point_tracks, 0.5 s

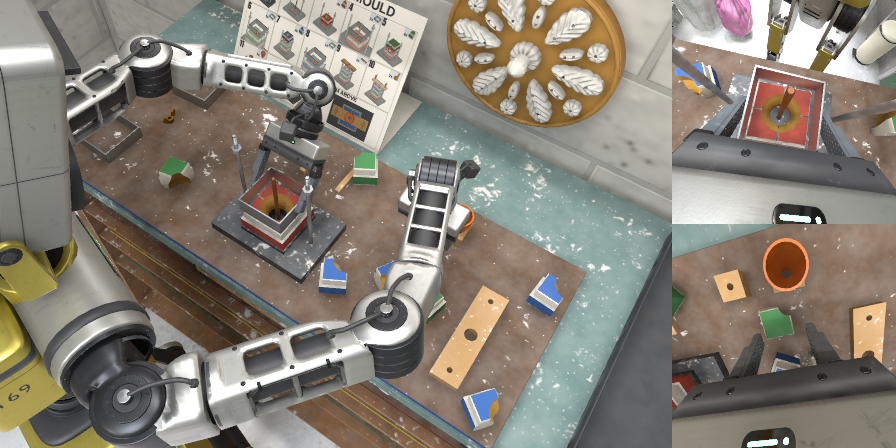R 172 18 1113, 9 42 90, 82 48 -30, 59. L -108 -57 1135, -37 87 32, -82 -47 34, 97. Base. Camera 1893, 0 -54 -84
0: (433.2, 203.5, 1.004)
1: (410.9, 222.7, 1.125)
2: (448.8, 243.7, 1.101)
10: (299.3, 132.5, 1.097)
11: (252.4, 178.3, 1.155)
12: (302.1, 206.7, 1.115)
base: (0.000, 0.000, 0.000)

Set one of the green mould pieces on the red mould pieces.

0: (426.9, 211.1, 1.033)
1: (405.3, 228.9, 1.153)
2: (442.1, 249.8, 1.130)
10: (299.9, 136.9, 1.102)
11: (255.3, 183.2, 1.158)
12: (299.7, 209.0, 1.124)
